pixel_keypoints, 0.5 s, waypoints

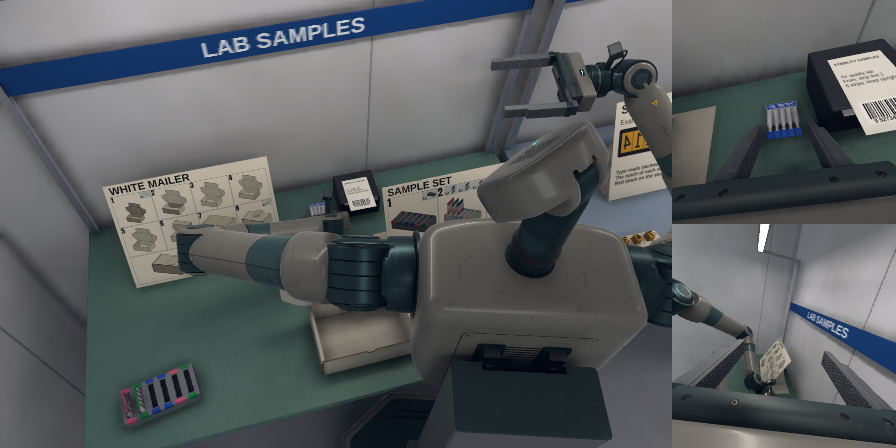R 344 -281 1094, -100 6 7, -1 -84 55, 128. L -45 -23 1587, -11 -15 98, 98 -15 9, 71. Base. Camera 1292, -2 -58 -81

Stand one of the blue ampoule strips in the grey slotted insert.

R724289500672334500658259500 L488496500496485500471490501 B500500500
